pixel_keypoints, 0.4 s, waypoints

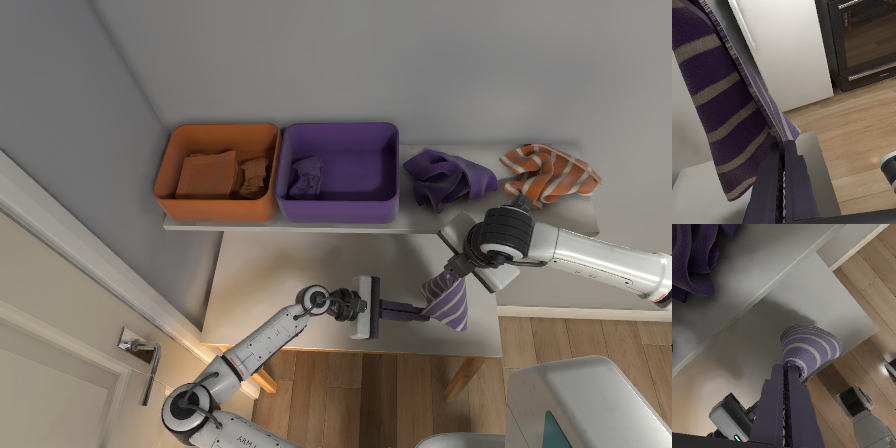R 223 83 863, -2 27 96, 64 74 -20, 3. L 193 202 1013, 93 17 32, -6 94 -33, 3. Base. Camera 1923, -8 -51 -86

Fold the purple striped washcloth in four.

R643545496616560496630573496 L535623481581643490581623492 B500500500
